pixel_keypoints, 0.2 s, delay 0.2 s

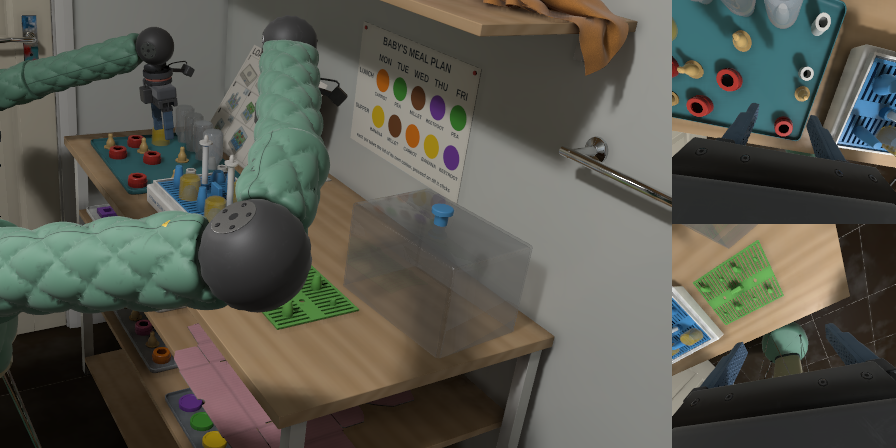R -93 -89 1312, -10 90 43, 31 43 -84, 110. L -425 -233 1959, -1 88 47, 51 40 -76, 68. Camera 798, 10 -90 -42

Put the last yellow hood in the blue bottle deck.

R449314500 L323284549332359548320343547
